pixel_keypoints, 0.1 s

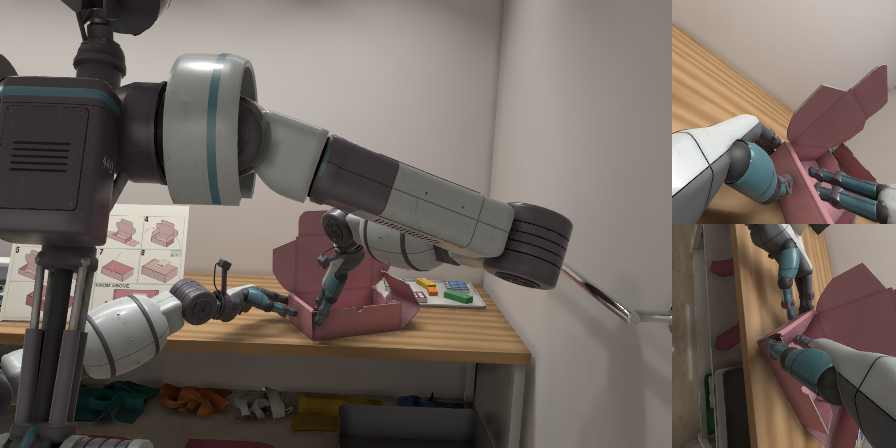R 55 209 1507, 49 85 18, -55 14 83, 58, tips 89 108 107, 45 180 116, 7 194 120. L -110 207 1587, 93 33 16, 13 10 -99, 53, tips 23 -53 151, 30 -125 155, 6 -126 154. Base. Camera 1329, 3 -98 -17

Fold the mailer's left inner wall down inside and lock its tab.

R497568512533632512512638504t497503499i504499500m500500500 L406607498455634505453625494t501494497i499505501m500501500 B500500500
